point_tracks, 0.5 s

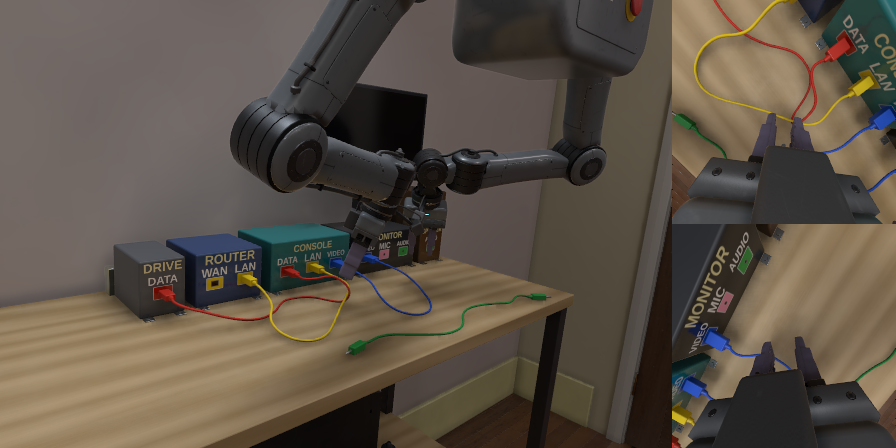R 202 57 1130, -1 86 52, 99 9 -14, 31. L 25 90 938, -41 89 21, 12 -18 98, 23. Base. Camera 347, 6 -98 -19
0: (424.8, 202.9, 1.069)
1: (408.7, 246.0, 1.134)
2: (430.5, 248.1, 1.127)
10: (373.2, 214.5, 0.912)
11: (348.6, 265.6, 0.959)
12: (346.4, 271.6, 0.917)
base: (0.000, 0.000, 0.000)

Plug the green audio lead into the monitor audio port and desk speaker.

0: (458.6, 207.9, 1.055)
1: (447.7, 251.6, 1.123)
2: (469.3, 255.6, 1.098)
10: (378.7, 223.7, 0.858)
11: (349.8, 279.6, 0.891)
12: (355.1, 287.1, 0.849)
